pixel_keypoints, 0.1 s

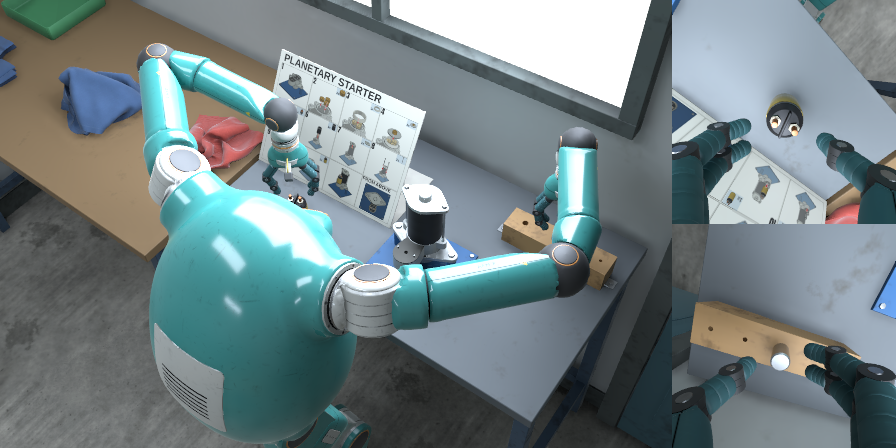R 481 -3 1670, 7 63 77, -96 -18 23, 46, tips 0 -35 146, 12 27 147, -12 28 147. L -99 -84 1812, 8 62 78, -100 7 4, 62, tips 0 40 146, 12 -39 147, -12 -39 147. Base. Camera 1465, -8 -63 -78

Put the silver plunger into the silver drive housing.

R732440509737499509710492508t500509498i500493498m500492498 L451392500438447500475443500t500500500i500500500m500499500
